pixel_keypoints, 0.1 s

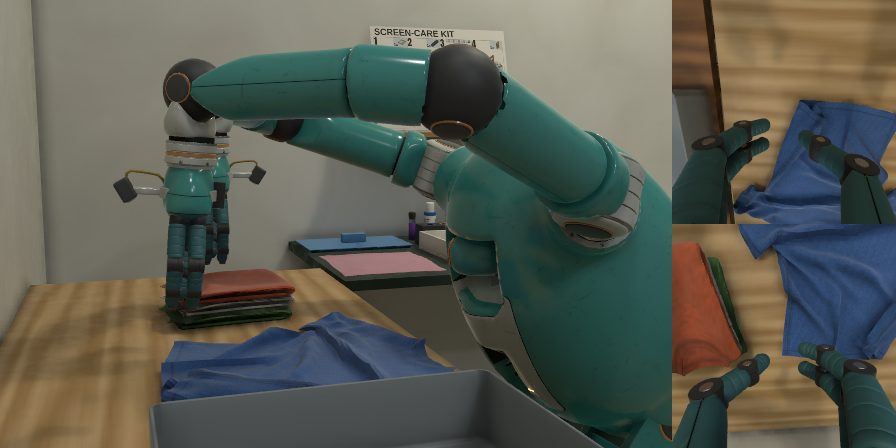R -190 41 1149, 0 99 14, 24 14 -96, 30, tips 0 -24 145, 12 23 147, -12 23 147. L -182 79 878, -9 99 11, -24 -13 96, 31, tips 0 24 145, 12 -23 146, -12 -24 146. Base. Camera 357, 0 -99 -14

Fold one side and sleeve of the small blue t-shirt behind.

R373428500374538502376548498t500501500i500500500m500500500 L353453506346596508347611503t500500500i500501500m500500500 B500500500
